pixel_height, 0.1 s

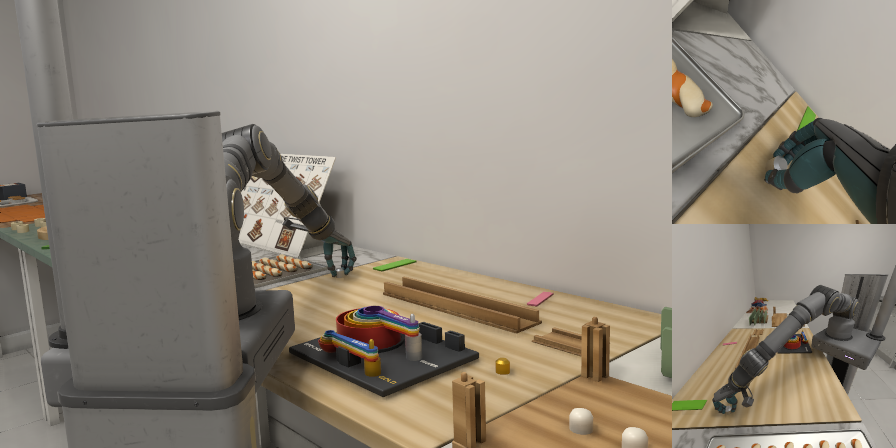R -17 428 1631, 0 100 0, 79 0 61, 16, tips 13 24 105, 18 52 106, 3 53 105. Base. Camera 444, -1 19 98, 100 6 0

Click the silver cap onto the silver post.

R338267021500500500485t501507499i500496499m500499499
